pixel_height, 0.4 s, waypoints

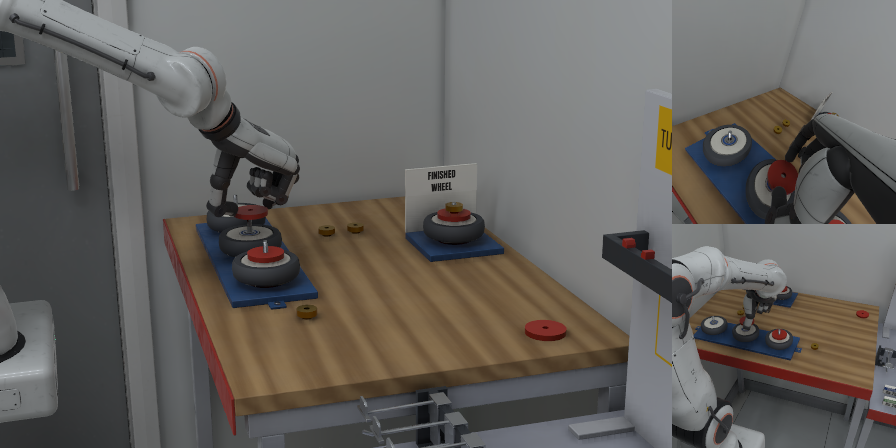R -149 504 1683, -14 96 23, 84 -1 54, 29, tips 23 32 156, 23 100 157, 9 64 89, -14 60 80, -31 60 73. Base. Camera 590, -1 30 95, 100 2 0

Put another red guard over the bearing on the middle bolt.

R248217074500500500485t500508497i501492497m500500500r500500500l501499501 B500500500
